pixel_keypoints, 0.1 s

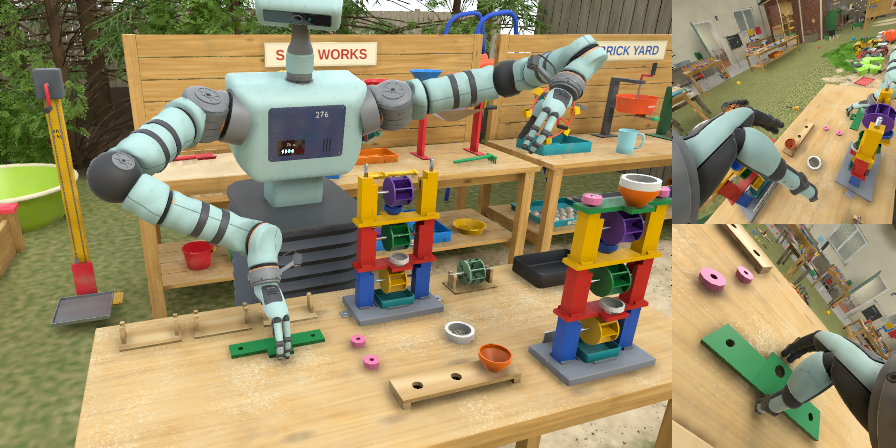R -109 229 1000, 0 94 35, 31 33 -89, 66, tips 13 -1 105, 18 78 106, 3 79 106. L 371 -165 1009, -50 77 41, 21 -36 91, 81, tips 13 10 103, 18 -89 104, 3 -90 105. Base. Camera 594, 1 -93 -37

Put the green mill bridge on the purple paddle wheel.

R441596503439662500448695505t500500500i500500500m500500500 L729293501 B500500500
